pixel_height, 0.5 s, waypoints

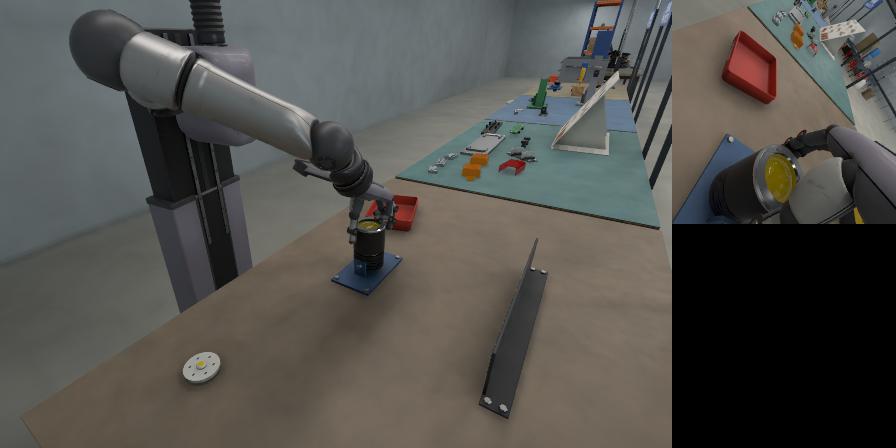R 56 306 568, 0 100 0, 78 0 63, 72, tips 13 -3 104, 20 81 106, 6 81 105, -9 34 55. Base. Camera 396, -1 46 89, 100 2 0

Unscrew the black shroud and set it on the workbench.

R370229091500501500490t500505500i500497499m500495500r500500500 B500500500
